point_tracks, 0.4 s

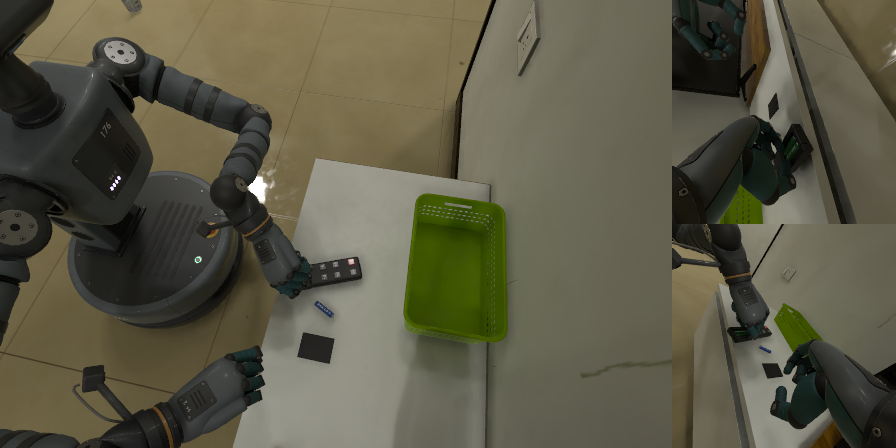R -140 235 584, 29 25 92, 73 -69 -4, 10, tips 18 29 106, 18 65 108, 6 43 74, -10 40 66, -21 39 60. L -65 100 738, 56 29 77, -18 -87 46, 5, tips 17 -32 105, 18 -60 106, 6 -43 72, -10 -40 64, -21 -39 58. Camera 714, -2 -47 -88
0: (198.0, 383.5, 0.473)
1: (239.0, 378.7, 0.584)
2: (252.7, 365.9, 0.583)
3: (0.018, 0.029, 0.106)
4: (0.018, 0.065, 0.108)
5: (0.006, 0.043, 0.074)
6: (-0.010, 0.040, 0.066)
7: (-0.021, 0.039, 0.060)
10: (258.7, 260.6, 0.645)
11: (301.4, 267.6, 0.744)
12: (303.1, 279.4, 0.732)
13: (0.017, -0.032, 0.105)
14: (0.018, -0.060, 0.106)
15: (0.006, -0.043, 0.072)
16: (-0.010, -0.040, 0.064)
17: (-0.021, -0.039, 0.058)

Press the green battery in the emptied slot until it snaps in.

0: (198.0, 383.5, 0.473)
1: (239.0, 378.8, 0.584)
2: (252.8, 365.8, 0.583)
10: (257.6, 251.3, 0.627)
11: (298.0, 264.3, 0.727)
12: (299.6, 276.3, 0.714)
13: (0.018, -0.032, 0.106)
14: (0.018, -0.062, 0.107)
15: (0.006, -0.043, 0.073)
16: (-0.010, -0.040, 0.065)
17: (-0.021, -0.039, 0.059)
